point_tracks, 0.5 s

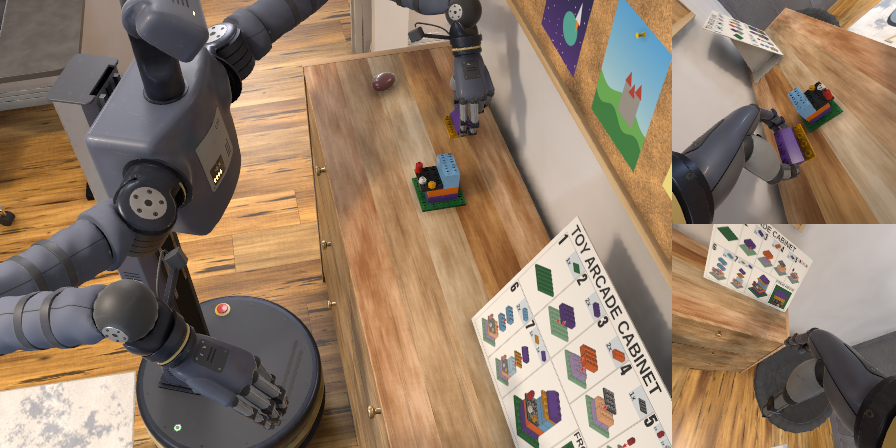R -132 230 1004, 4 64 76, 97 14 -17, 96, tips 15 -12 123, 21 106 124, 4 106 125, -13 107 122, -28 104 102. L 268 -224 1573, 5 63 78, -15 -77 63, 57, tips 14 -11 124, 23 -83 125, 6 -83 125, -10 -43 56, -22 -42 51. Base. Camera 1187, -4 -64 -77
0: (224.0, 346.9, 0.912)
1: (197.5, 384.7, 1.014)
2: (278.9, 400.2, 0.994)
3: (0.015, -0.012, 0.123)
4: (0.021, 0.106, 0.124)
5: (0.004, 0.106, 0.125)
6: (-0.013, 0.107, 0.122)
7: (-0.028, 0.104, 0.102)
10: (465.7, 73.5, 1.480)
11: (456.4, 105.6, 1.598)
12: (465.8, 130.1, 1.549)
13: (0.014, -0.011, 0.124)
14: (0.023, -0.083, 0.125)
15: (0.006, -0.083, 0.125)
16: (-0.010, -0.043, 0.056)
17: (-0.022, -0.042, 0.051)
base: (0.000, 0.000, 0.000)

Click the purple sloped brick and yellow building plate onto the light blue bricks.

0: (223.9, 347.1, 0.912)
1: (197.4, 384.9, 1.014)
2: (278.8, 400.3, 0.994)
10: (454.2, 101.2, 1.411)
11: (446.2, 135.2, 1.523)
12: (453.9, 156.7, 1.484)
13: (0.018, -0.053, 0.112)
14: (0.022, -0.061, 0.122)
15: (0.006, -0.062, 0.120)
16: (-0.010, -0.044, 0.055)
17: (-0.021, -0.041, 0.052)
